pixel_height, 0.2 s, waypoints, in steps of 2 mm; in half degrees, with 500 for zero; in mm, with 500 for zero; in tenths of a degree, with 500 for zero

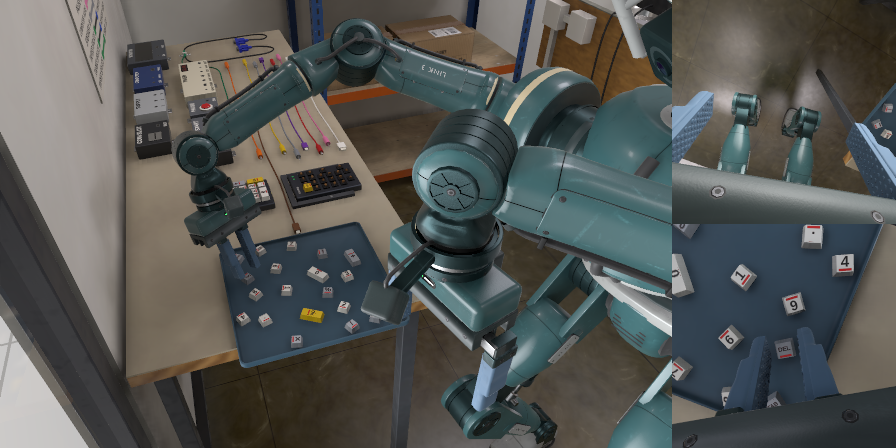R -176 622 643, 26 94 -23, -66 0 -75, 23. L 82 418 313, 0 100 0, -53 0 85, 110. Base. Camera 1465, -2 64 77, 100 4 0

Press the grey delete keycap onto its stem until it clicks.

R246269416500500500500 L439348524 B501500500
